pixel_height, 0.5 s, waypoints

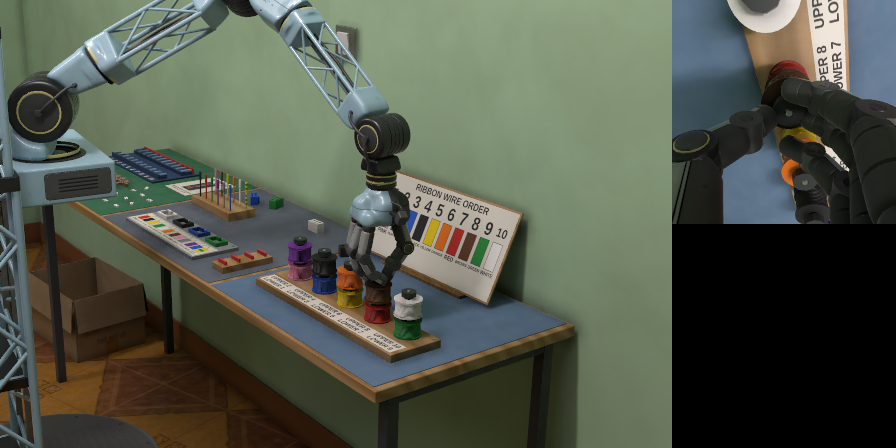R 95 702 1873, 0 100 0, -94 0 -35, 19, tips 0 -18 175, 30 6 174, 0 25 179, -30 7 174. Base. Camera 821, 0 31 95, 100 -1 0

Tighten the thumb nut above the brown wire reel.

R378271117500501500502t500499500i500501500m500501500r500502500 B500500500
